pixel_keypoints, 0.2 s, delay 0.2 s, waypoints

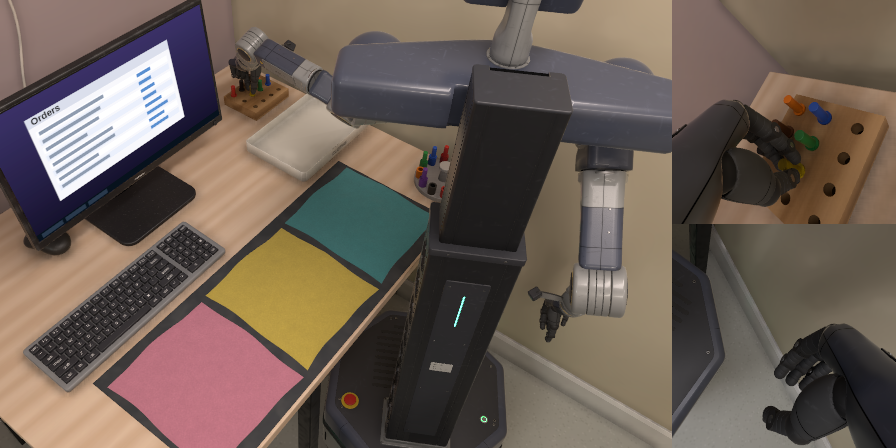R 533 270 1586, -8 85 51, 11 -51 86, 30, tips 15 24 125, 21 69 125, 4 69 125, -12 70 122, -28 72 109. L -235 -383 1761, -4 67 74, 33 71 -62, 2, tips 15 -39 124, 24 -55 126, 6 -57 126, -10 -42 56, -22 -42 51. Base. Camera 1843, 4 -67 -74

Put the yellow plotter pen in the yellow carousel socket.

R721601500710665502707649498t500500500i500500500m500500501r500501500l501500500 L413232493416291494415286492t501488496i499505498m500506497r500500500l501501501 B500500500
